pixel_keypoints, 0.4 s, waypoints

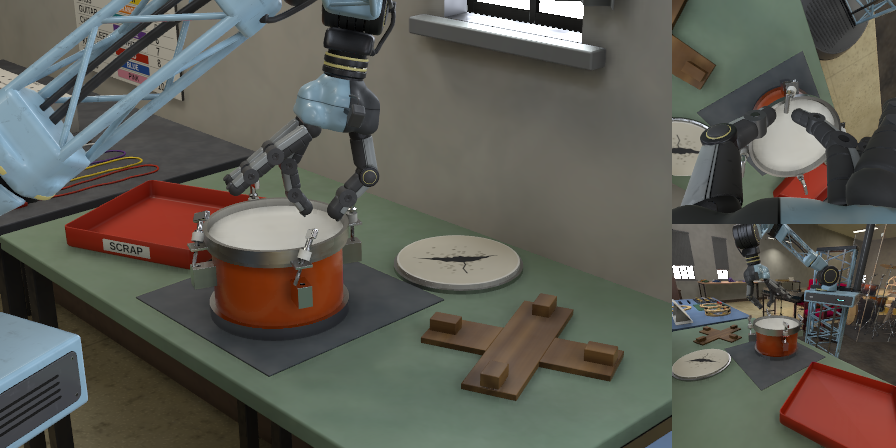R -21 -31 1546, -17 96 22, -96 -12 -24, 20, tips 0 -23 176, 30 125 157, 0 20 178, -30 122 160. Camera 1555, -3 -93 -37

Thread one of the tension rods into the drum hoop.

R513354514499483503469468502t500500500i500501500m500500500r500504496
